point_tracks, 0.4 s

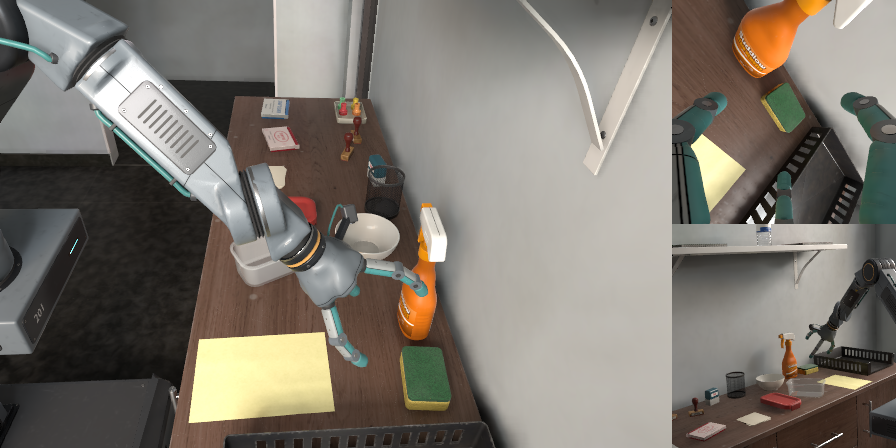R 57 124 686, 61 58 53, 43 31 -84, 127, tips 0 -72 147, 62 36 147, -62 36 147. Camera 657, 6 -79 -61
0: (322.2, 264.6, 0.622)
1: (351.2, 287.8, 0.748)
2: (403.7, 336.4, 0.624)
3: (0.000, -0.072, 0.147)
4: (0.062, 0.036, 0.147)
5: (-0.062, 0.036, 0.147)

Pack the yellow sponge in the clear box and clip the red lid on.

0: (372.4, 303.4, 0.651)
1: (394.8, 322.9, 0.774)
2: (450.4, 374.9, 0.645)
